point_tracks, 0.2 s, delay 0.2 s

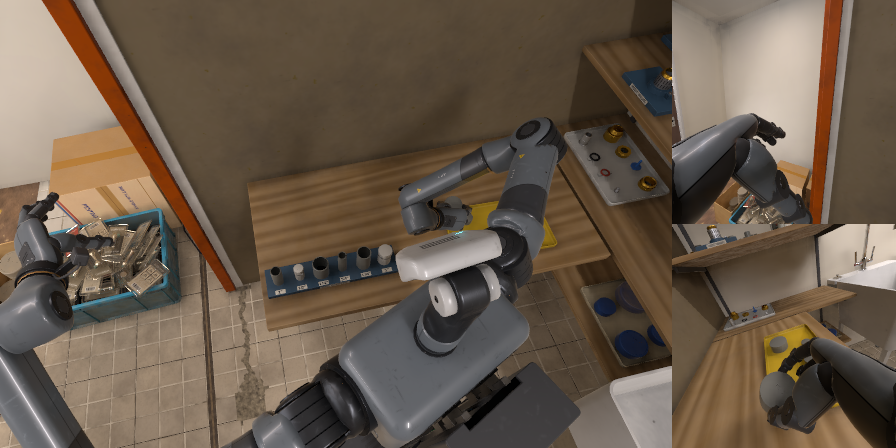R 353 -51 1300, 18 -30 94, 95 30 -8, 30, tips 15 15 123, 26 77 125, 6 45 63, -14 43 56. L -452 -2 752, 14 -28 95, 81 58 5, 96, tips 17 13 122, 29 -106 123, 6 -107 125, -18 -107 121. Camera 1208, -2 -51 -86
0: (455.2, 217.4, 1.187)
1: (443.9, 203.6, 1.302)
2: (459.9, 208.6, 1.298)
3: (0.015, 0.015, 0.123)
4: (0.026, 0.077, 0.125)
5: (0.006, 0.045, 0.063)
6: (-0.014, 0.043, 0.056)
10: (19.2, 244.2, 0.638)
11: (104.4, 240.8, 0.755)
12: (48.3, 202.4, 0.749)
13: (0.017, 0.013, 0.122)
14: (0.029, -0.106, 0.123)
15: (0.006, -0.107, 0.125)
16: (-0.018, -0.107, 0.121)

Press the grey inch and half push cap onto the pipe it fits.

0: (427.9, 222.4, 1.171)
1: (414.8, 209.1, 1.285)
2: (426.5, 210.6, 1.285)
3: (0.022, 0.051, 0.114)
4: (0.023, 0.041, 0.113)
6: (-0.013, 0.043, 0.057)
10: (19.2, 244.4, 0.638)
11: (104.5, 240.9, 0.755)
12: (48.4, 202.5, 0.749)
